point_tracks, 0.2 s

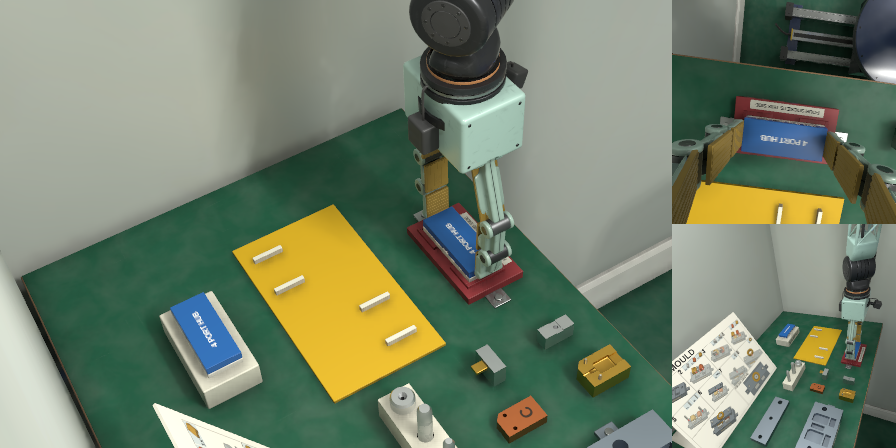R 153 8 1273, 8 68 73, 48 62 -62, 103. Camera 996, -8 -68 -73
0: (461.1, 158.4, 1.185)
1: (433.2, 198.9, 1.311)
2: (489.3, 261.6, 1.234)

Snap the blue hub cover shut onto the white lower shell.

0: (461.2, 159.1, 1.185)
1: (435.3, 201.8, 1.309)
2: (487.0, 259.6, 1.238)
